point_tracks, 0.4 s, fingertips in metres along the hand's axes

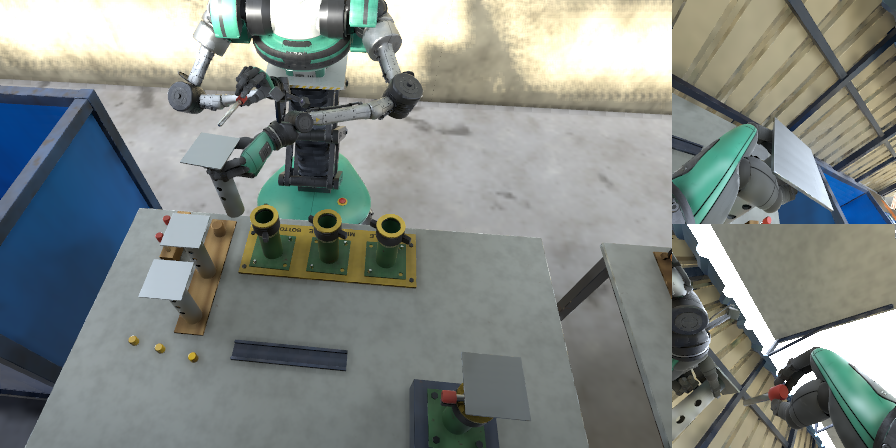R -244 -331 1080, -51 68 -52, 9 -56 -82, 14, tips 16 32 124, 24 61 126, 6 59 125, -10 43 56, -22 41 51. L -281 -147 942, -99 12 10, -4 -81 58, 36, tips 13 -24 124, 24 -74 125, 6 -75 125, -10 -43 56, -22 -42 51. Base. Camera 1074, -1 -58 -81
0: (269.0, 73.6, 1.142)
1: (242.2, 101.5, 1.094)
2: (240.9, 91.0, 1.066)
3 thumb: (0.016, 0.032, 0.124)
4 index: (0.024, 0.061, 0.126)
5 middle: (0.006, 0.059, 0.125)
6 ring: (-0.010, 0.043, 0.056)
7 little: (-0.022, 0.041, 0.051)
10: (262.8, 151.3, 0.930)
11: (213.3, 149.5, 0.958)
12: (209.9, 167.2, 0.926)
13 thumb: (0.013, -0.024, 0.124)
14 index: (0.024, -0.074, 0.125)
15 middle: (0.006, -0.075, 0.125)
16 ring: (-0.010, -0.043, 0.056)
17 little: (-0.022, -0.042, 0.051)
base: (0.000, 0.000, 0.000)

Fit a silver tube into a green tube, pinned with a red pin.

0: (271.6, 102.3, 1.204)
1: (255.6, 130.7, 1.141)
2: (255.4, 124.9, 1.125)
3 thumb: (0.019, 0.046, 0.120)
4 index: (0.022, 0.051, 0.122)
5 middle: (0.006, 0.056, 0.124)
6 ring: (-0.011, 0.043, 0.056)
7 little: (-0.021, 0.041, 0.051)
10: (292.7, 142.2, 0.934)
11: (240.3, 152.2, 0.940)
12: (243.1, 164.7, 0.917)
13 thumb: (0.020, -0.061, 0.109)
14 index: (0.022, -0.052, 0.119)
15 middle: (0.005, -0.058, 0.119)
16 ring: (-0.011, -0.043, 0.055)
17 little: (-0.021, -0.041, 0.051)
